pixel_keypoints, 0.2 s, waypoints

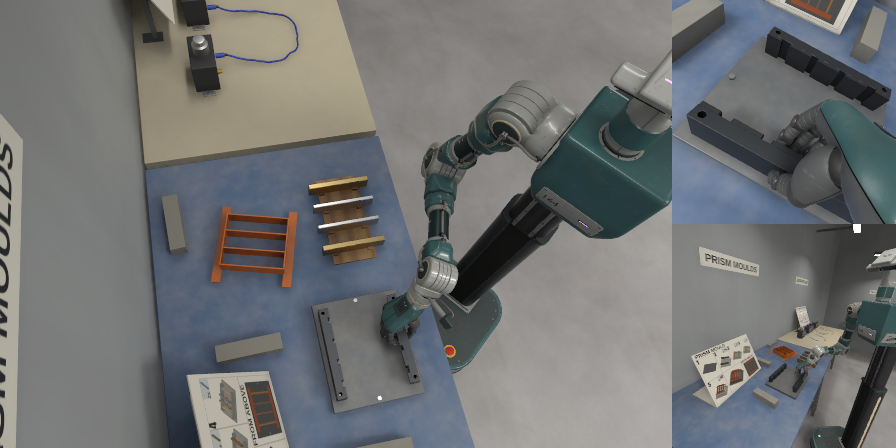R 166 280 1254, 19 62 76, -94 33 -3, 18, tips 14 31 124, 22 65 126, 4 64 126, -13 59 122, -28 61 110. Base. Camera 1294, 8 -42 -91

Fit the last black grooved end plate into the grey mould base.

R567630503571664504562669502t502531486i499480492m501488495r501496498l500498499 B500500500
